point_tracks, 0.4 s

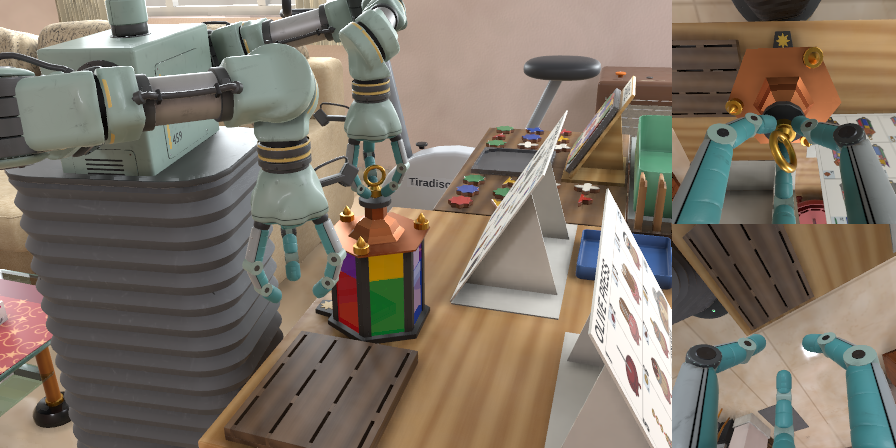R -49 70 831, 5 92 40, 15 39 -91, 44, tips 0 -30 147, 26 15 147, -26 15 147. L 64 -60 1139, 6 91 40, -12 -39 91, 20, tips 0 18 146, 16 -8 146, -16 -10 145. Base. Camera 1412, -6 -92 -40
0: (286.5, 188.3, 0.783)
1: (292.1, 269.3, 0.860)
2: (297.2, 294.0, 0.802)
3: (0.000, -0.030, 0.147)
4: (0.026, 0.015, 0.147)
5: (-0.026, 0.015, 0.147)
10: (371.1, 115.8, 1.091)
11: (371.7, 182.5, 1.157)
12: (376.0, 190.8, 1.120)
13: (0.000, 0.018, 0.146)
14: (0.016, -0.008, 0.146)
15: (-0.016, -0.010, 0.145)
base: (0.000, 0.000, 0.000)

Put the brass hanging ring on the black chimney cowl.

0: (286.8, 188.4, 0.783)
1: (292.3, 269.4, 0.860)
2: (297.5, 294.2, 0.802)
3: (0.000, -0.029, 0.147)
10: (371.2, 116.7, 1.091)
11: (375.8, 184.9, 1.149)
12: (372.0, 190.2, 1.128)
13: (0.001, 0.008, 0.142)
14: (0.004, -0.001, 0.140)
15: (-0.005, -0.005, 0.141)
